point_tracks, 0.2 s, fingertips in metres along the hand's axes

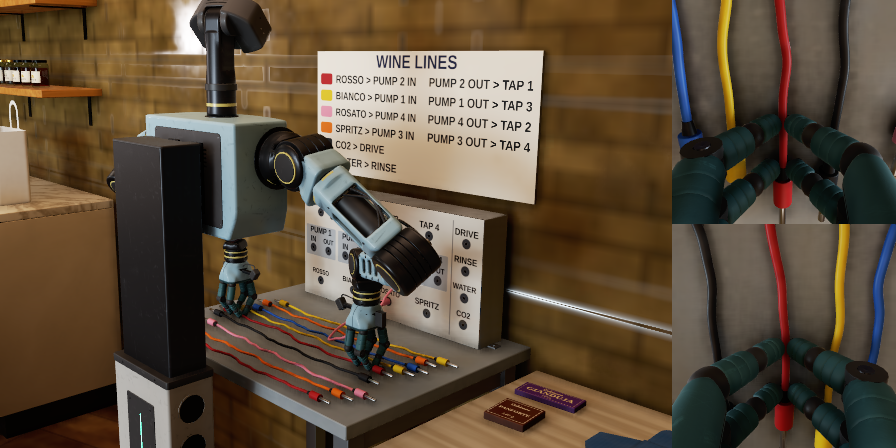R 65 298 1689, -1 98 21, 73 -14 67, 1, tips 19 -7 132, 19 10 132, -19 10 131, -19 -9 131. L -257 224 2026, 0 98 21, -73 14 -66, 1, tips 19 8 132, 19 -10 132, -19 -10 131, -19 9 131. Base. Camera 663, 1 -98 -21
0: (365.4, 307.3, 1.664)
1: (361.3, 361.2, 1.682)
2: (368.0, 358.7, 1.696)
3 thumb: (0.019, -0.007, 0.132)
4 index: (0.019, 0.010, 0.132)
5 middle: (-0.019, 0.010, 0.131)
6 ring: (-0.019, -0.009, 0.131)
10: (235.2, 264.5, 2.001)
11: (233.1, 309.8, 2.019)
12: (239.8, 308.1, 2.033)
13 thumb: (0.019, 0.008, 0.132)
14 index: (0.019, -0.010, 0.132)
15 middle: (-0.019, -0.010, 0.131)
16 ring: (-0.019, 0.009, 0.131)
base: (0.000, 0.000, 0.000)

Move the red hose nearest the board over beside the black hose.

0: (365.4, 307.3, 1.664)
1: (361.5, 361.1, 1.683)
2: (367.9, 358.7, 1.696)
3 thumb: (0.019, 0.002, 0.128)
4 index: (0.019, -0.002, 0.127)
5 middle: (-0.019, 0.002, 0.128)
6 ring: (-0.019, 0.000, 0.127)
10: (235.5, 264.6, 2.002)
11: (233.6, 309.8, 2.020)
12: (239.8, 308.2, 2.033)
13 thumb: (0.019, 0.000, 0.129)
14 index: (0.019, 0.002, 0.128)
15 middle: (-0.019, -0.002, 0.128)
16 ring: (-0.019, 0.001, 0.128)
